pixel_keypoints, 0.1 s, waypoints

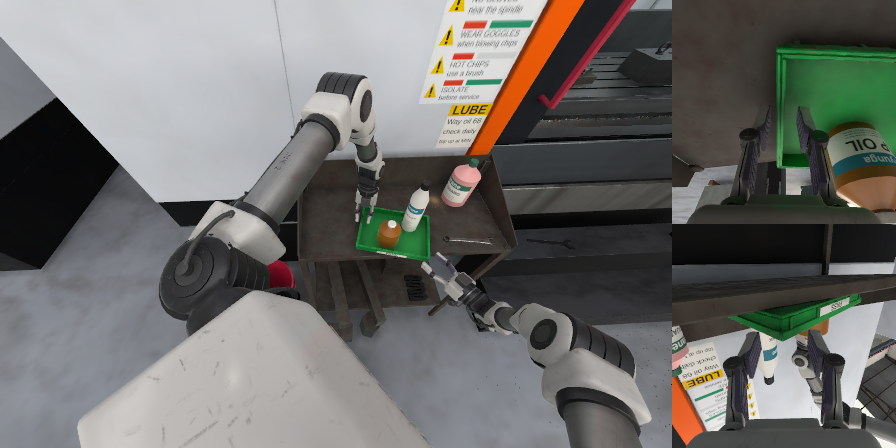R 326 128 795, -54 -61 58, -84 44 -32, 52. L 104 -23 895, -4 71 70, 98 17 -12, 29. Camera 747, 0 -59 -81

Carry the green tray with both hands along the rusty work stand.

R620589516598542514583558515 L530455507528492510523491506
